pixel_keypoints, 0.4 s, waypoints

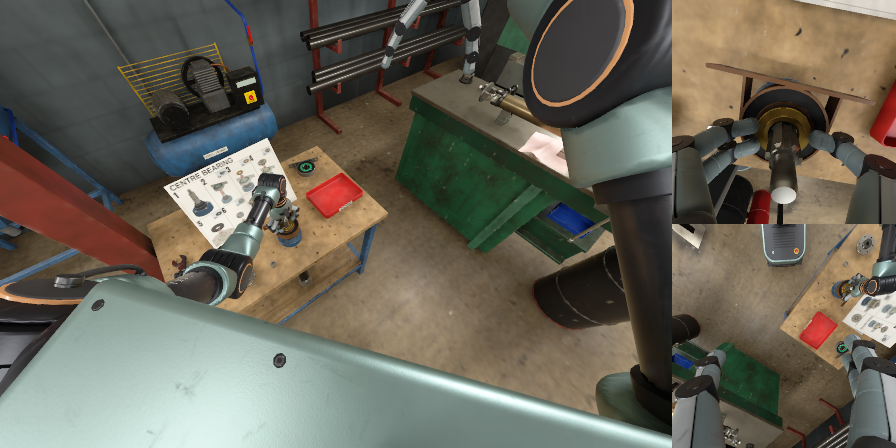R 167 -299 409, 0 54 84, -97 -20 13, 126, tips 0 -75 146, 12 74 147, -12 74 147. L -199 4 901, 0 54 84, 69 -61 39, 48, tips 0 33 132, 12 -32 132, -12 -32 132. Base. Camera 857, 0 -54 -84

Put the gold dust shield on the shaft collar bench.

R620122499 L444472497455493494444506500t500495499i500503499m500503499 B500500500
